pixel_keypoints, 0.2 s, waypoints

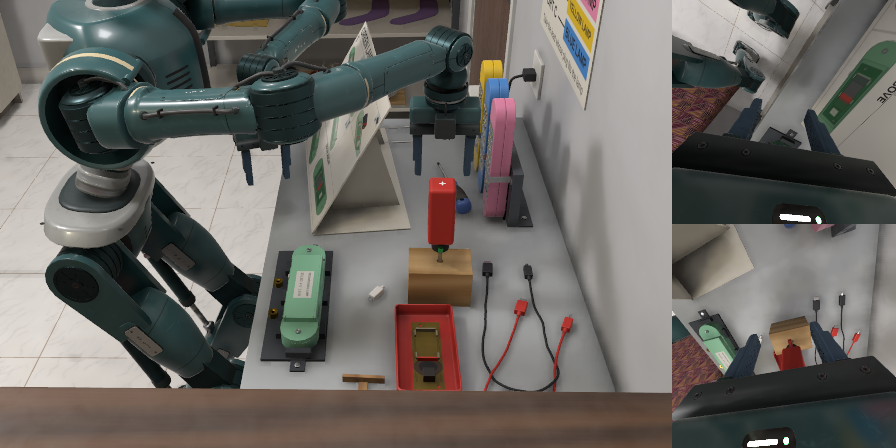R 179 -96 1262, 4 81 58, 99 2 -11, 70. L -130 -94 1437, 3 82 57, 95 -19 23, 60. Base. Camera 1638, -3 -82 -58

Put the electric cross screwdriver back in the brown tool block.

done
